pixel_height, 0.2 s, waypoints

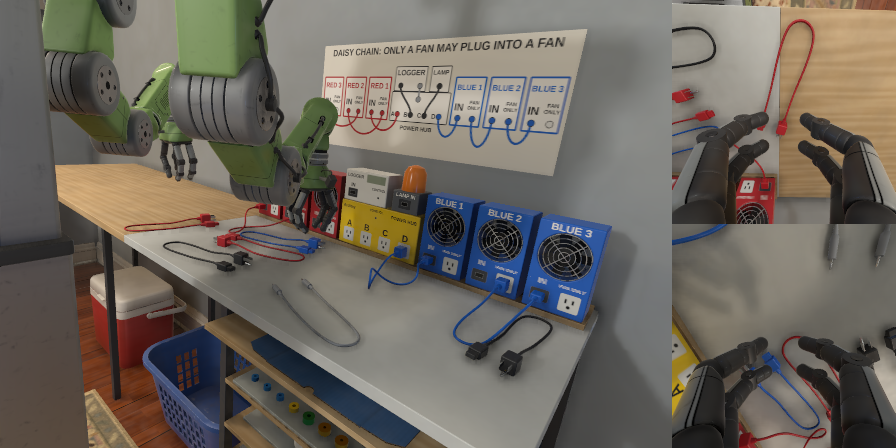R -39 250 910, 0 100 0, -84 0 -54, 33, tips 18 -25 146, 18 24 146, -18 22 146, -18 -23 146. L -439 188 1120, 5 100 7, -76 0 66, 34, tips 18 25 147, 18 -25 147, -18 -25 147, -18 25 147. Base. Camera 344, 2 26 97, 100 -9 0

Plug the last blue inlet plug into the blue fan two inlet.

R307224092500530501501t500500500i500500501m500503501r500497501 L179173155500500500501t500500501i500500500m500500500r500500500 B500500500
